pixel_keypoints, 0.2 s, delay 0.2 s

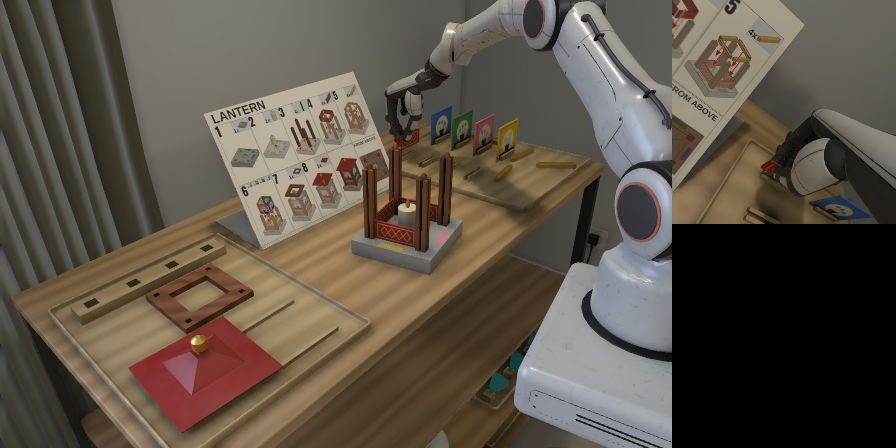R 181 -241 1439, 3 83 55, -70 -38 61, 0, tips 21 56 176, 34 75 178, 9 77 177, -14 58 85, -30 58 77. Base. Camera 585, -6 -87 -49

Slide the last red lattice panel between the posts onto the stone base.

R569279456571349457566345460t502516494i497491497m499493496r500501495l500501497 B500500500
